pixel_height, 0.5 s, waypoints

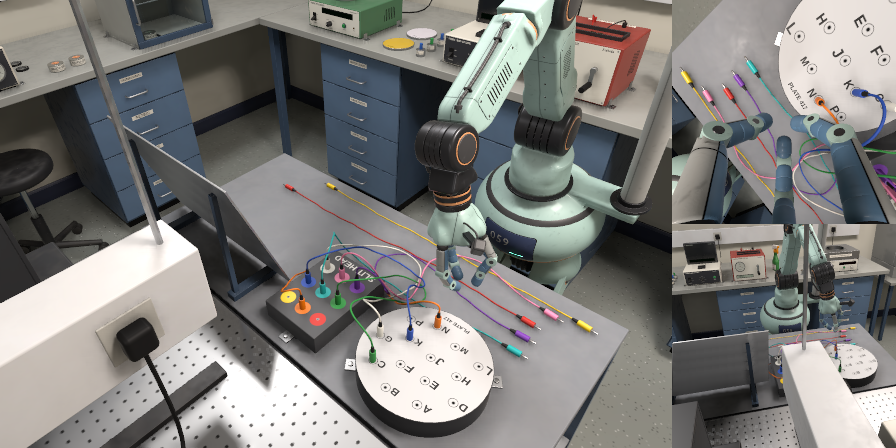R 198 633 617, 17 97 -19, -93 22 29, 22, tips 0 -23 147, 15 9 147, -15 9 146. Base. Camera 766, -3 63 78, 100 4 0

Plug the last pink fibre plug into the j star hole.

R498268098476528446501t500500500i501500500m499501500 B499500500
